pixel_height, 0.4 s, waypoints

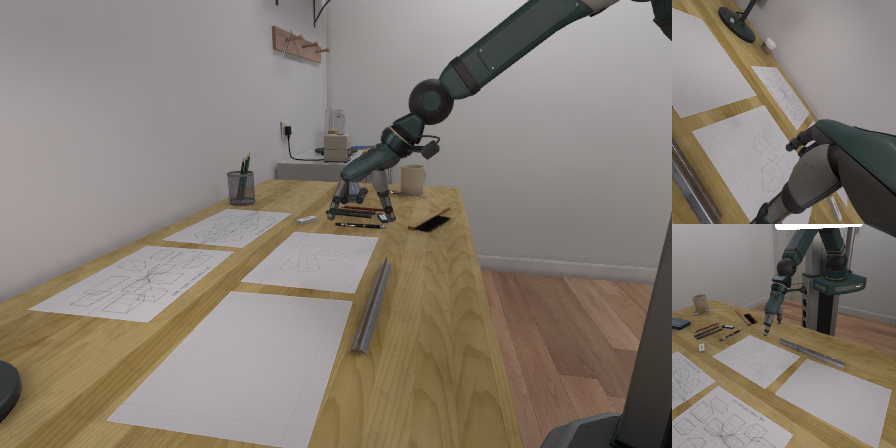R 46 207 741, -1 99 12, -100 -2 4, 69, tips 15 -10 124, 16 103 124, 6 43 74. Camera 309, 0 29 96, 100 1 0

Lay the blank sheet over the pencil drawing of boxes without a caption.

R331234091510472502499t500501500i499499500m500500500
